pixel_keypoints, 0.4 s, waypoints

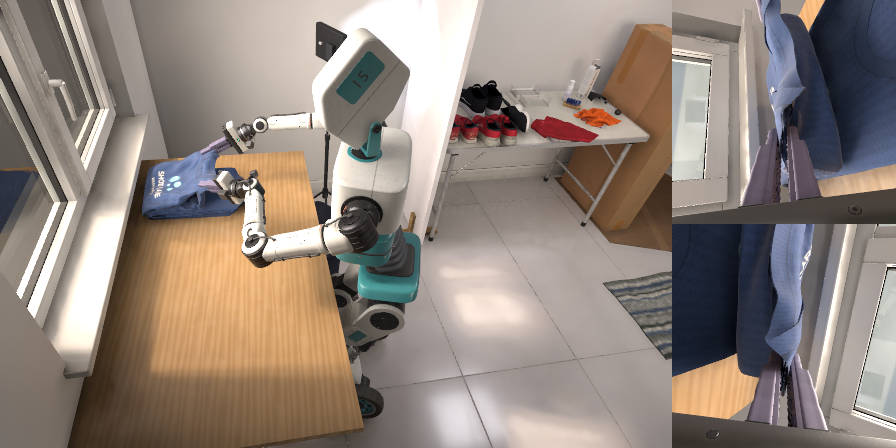R -532 -288 1834, -90 43 11, -38 -62 -68, 8. L -493 -144 1679, -82 -10 56, 38 62 68, 8. Base. Camera 1951, 5 -73 -68

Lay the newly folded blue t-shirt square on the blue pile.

R405384516382406515379402520 L402454518382454517379449522 B500500500
